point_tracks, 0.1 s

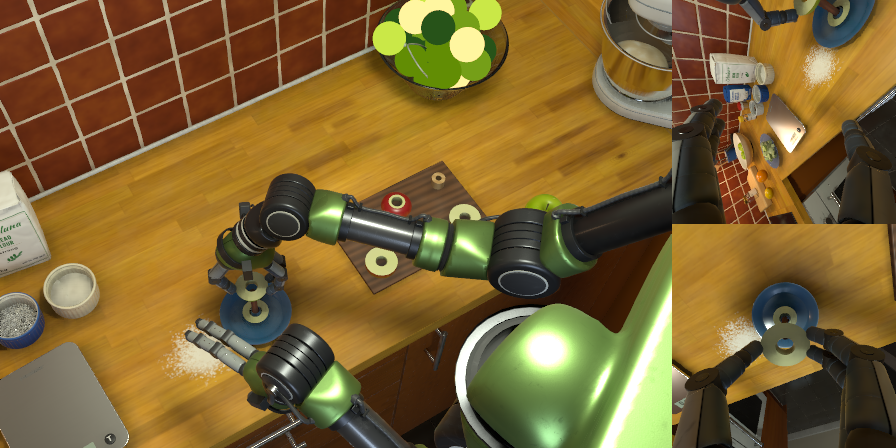R -141 100 1481, -1 52 86, 99 -12 9, 47, tips 0 -32 145, 12 32 147, -12 32 147. L -157 205 1310, -64 -7 77, 49 72 48, 126, tips 0 75 145, 12 -74 147, -12 -74 147. Camera 1443, 1 -52 -85
0: (243.9, 247.5, 1.378)
1: (229.1, 286.1, 1.478)
2: (269.5, 281.0, 1.484)
3: (0.000, -0.032, 0.145)
4: (0.012, 0.032, 0.147)
5: (-0.012, 0.032, 0.147)
10: (275.3, 381.4, 1.218)
11: (254.0, 395.9, 1.345)
12: (198.5, 330.7, 1.275)
13: (0.000, 0.075, 0.145)
14: (0.012, -0.074, 0.147)
15: (-0.012, -0.074, 0.147)

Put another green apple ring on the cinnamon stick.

0: (244.2, 249.1, 1.385)
1: (233.7, 286.8, 1.486)
2: (265.1, 282.8, 1.490)
3: (0.000, -0.023, 0.144)
4: (0.012, 0.025, 0.146)
5: (-0.012, 0.025, 0.146)
10: (275.1, 381.5, 1.218)
11: (253.7, 395.9, 1.345)
12: (198.3, 330.8, 1.275)
